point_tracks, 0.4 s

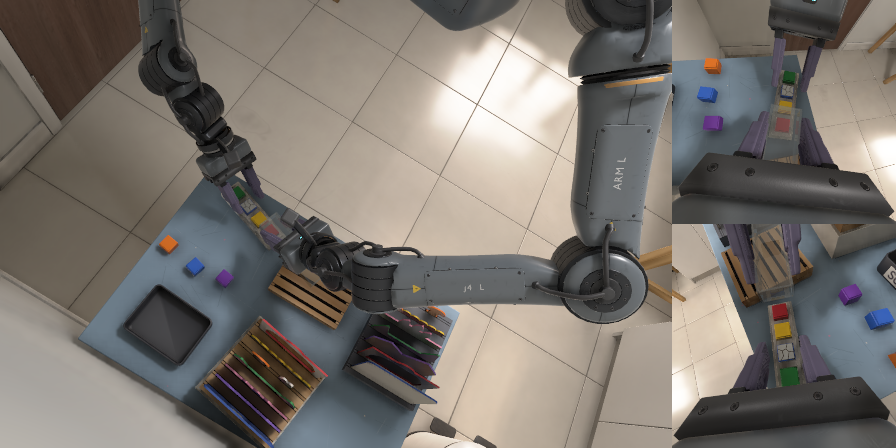R -180 -50 941, 29 74 61, -72 59 -36, 44. L -112 11 894, -60 -27 76, 72 -59 36, 42. Base. Camera 947, 21 -32 -92
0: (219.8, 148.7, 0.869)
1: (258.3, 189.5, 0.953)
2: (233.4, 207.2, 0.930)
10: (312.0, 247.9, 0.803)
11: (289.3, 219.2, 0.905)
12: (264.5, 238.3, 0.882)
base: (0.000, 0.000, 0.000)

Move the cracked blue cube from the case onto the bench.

0: (220.1, 149.8, 0.870)
1: (258.6, 190.4, 0.955)
2: (233.7, 208.1, 0.932)
10: (312.0, 247.9, 0.803)
11: (287.6, 220.6, 0.903)
12: (266.4, 236.9, 0.884)
